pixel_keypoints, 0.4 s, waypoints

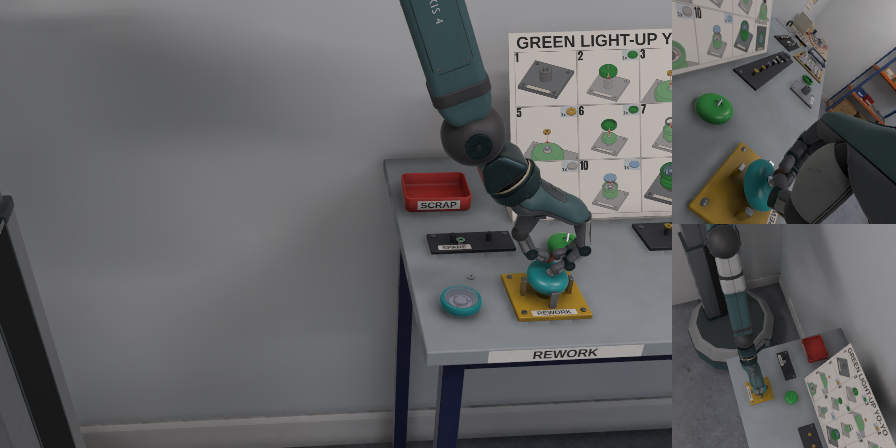R 289 51 966, 8 84 53, 100 -8 -2, 1, tips 17 36 109, 19 55 108, 4 50 122. Camera 627, -2 -85 -53

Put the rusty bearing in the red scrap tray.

R723422491708541491721541491t501503497i500497499m500500500
